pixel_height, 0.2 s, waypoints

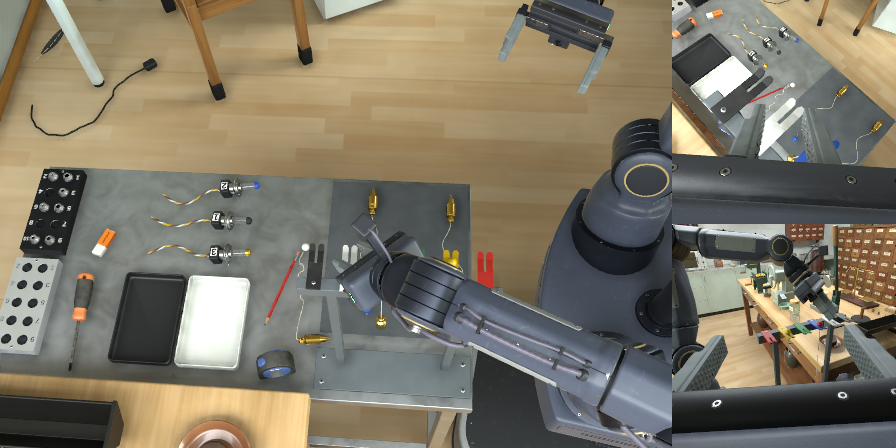R 260 821 667, -47 7 -88, -88 -5 47, 110. L -20 942 430, -42 72 55, 79 0 61, 34. Camera 1370, -4 89 46, 100 5 0

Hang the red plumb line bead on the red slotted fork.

L369258445499500499500
